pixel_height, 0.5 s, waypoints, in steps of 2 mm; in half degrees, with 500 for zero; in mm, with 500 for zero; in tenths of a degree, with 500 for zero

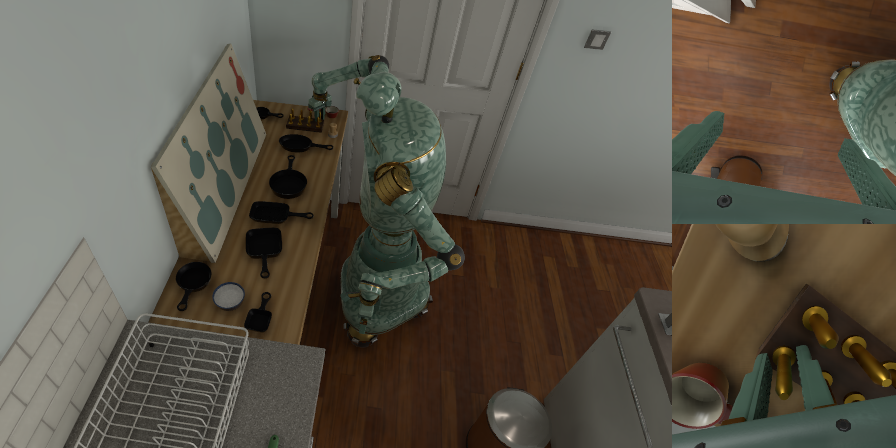R -24 1398 2008, 0 100 1, -76 0 -65, 25. L 170 1522 940, -2 100 1, 20 0 98, 110. Base. Camera 2218, 3 73 68, 100 -4 0

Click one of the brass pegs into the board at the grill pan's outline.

R319114418500500500475 L364316348 B500500500
